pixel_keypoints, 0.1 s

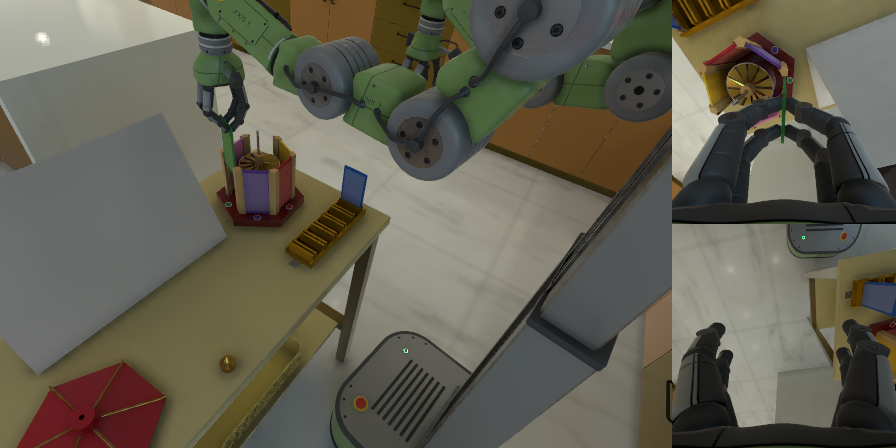R 204 -342 982, -10 72 69, -67 47 -58, 126, tips 18 -74 147, 18 74 147, -18 74 147, -18 -74 147. L -237 -218 809, -9 72 69, -83 33 -46, 0, tips 18 7 146, 18 -7 146, -18 -8 146, -18 6 146. Base. Camera 1480, 10 -71 -69

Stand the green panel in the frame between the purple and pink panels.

R589232500 L385298544388376540396373539t500487494i500521489m500518491r500481490 B500500500
